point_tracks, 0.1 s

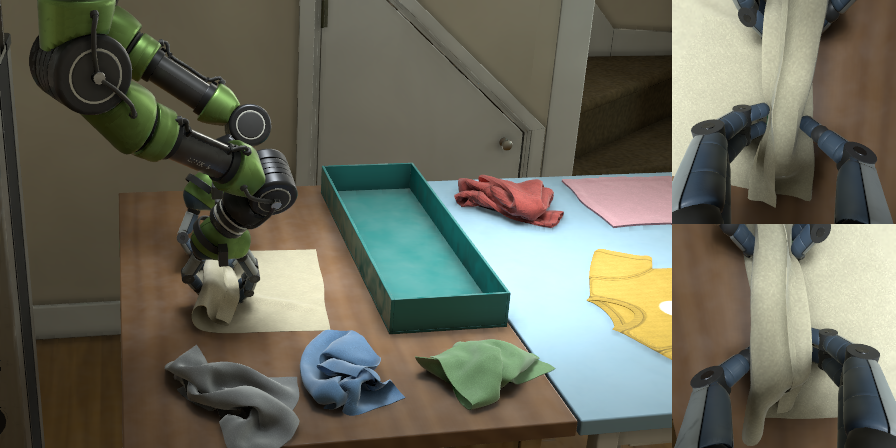R -182 106 1678, -6 73 68, 98 -7 17, 36, tips 0 -27 145, 12 26 146, -12 27 147. L -204 62 1777, 7 100 -2, -98 7 -17, 33, tips 0 25 145, 12 -24 146, -12 -26 147. Base. Camera 788, 4 -92 -39
0: (219.7, 235.6, 1.596)
1: (203.0, 291.1, 1.673)
2: (238.2, 288.2, 1.683)
3: (0.000, -0.027, 0.145)
4: (0.012, 0.026, 0.146)
5: (-0.012, 0.027, 0.147)
10: (209.4, 188.9, 1.779)
11: (198.6, 260.9, 1.772)
12: (230.1, 258.6, 1.781)
13: (0.000, 0.025, 0.145)
14: (0.012, -0.024, 0.146)
15: (-0.012, -0.026, 0.147)
base: (0.000, 0.000, 0.000)

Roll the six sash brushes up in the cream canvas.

0: (219.8, 235.9, 1.596)
1: (203.7, 291.3, 1.674)
2: (237.6, 288.5, 1.683)
3: (0.000, -0.025, 0.145)
5: (-0.012, 0.026, 0.147)
10: (209.4, 189.1, 1.779)
11: (198.7, 261.0, 1.772)
12: (230.1, 258.7, 1.781)
13: (0.000, 0.026, 0.145)
15: (-0.012, -0.025, 0.147)
